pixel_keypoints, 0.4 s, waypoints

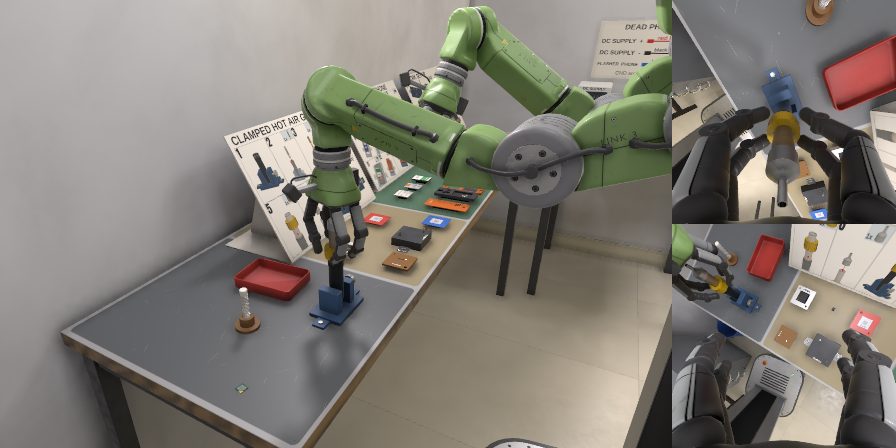R 156 -140 909, -39 90 21, 0 -22 97, 126, tips 18 -74 147, 18 74 147, -18 74 147, -18 -74 147. L -2 42 783, 3 91 42, -59 -32 74, 32, tips 19 24 146, 18 -24 147, -18 -24 146, -18 24 147. Base. Camera 492, -3 -91 -42

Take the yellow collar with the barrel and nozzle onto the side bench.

R603309500583399500571391500 L496437499502524507494548493t499501500i500500500m500500500r500500500 B500500500
